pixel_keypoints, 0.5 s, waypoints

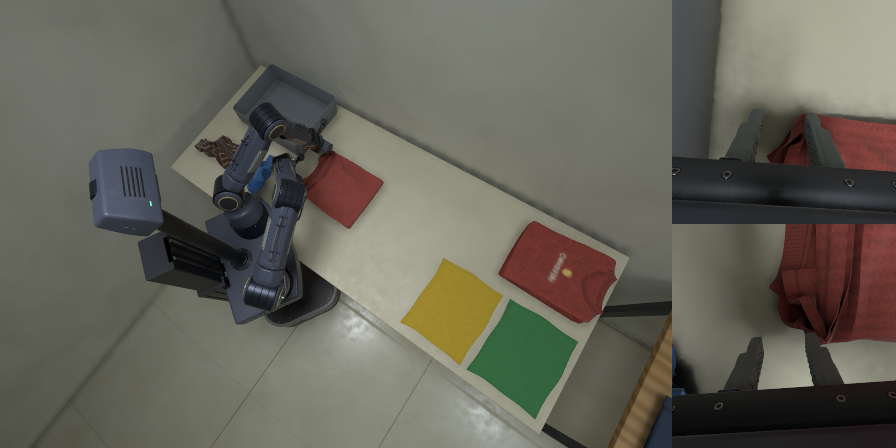R -194 -179 1445, 7 26 96, 81 54 -20, 40. L -45 -371 1485, 30 -10 95, 81 55 -20, 40. Base. Camera 1341, -13 -30 -94

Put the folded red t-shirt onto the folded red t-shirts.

R448416462450430466460440462 L479366463495379463484369466 B500499500
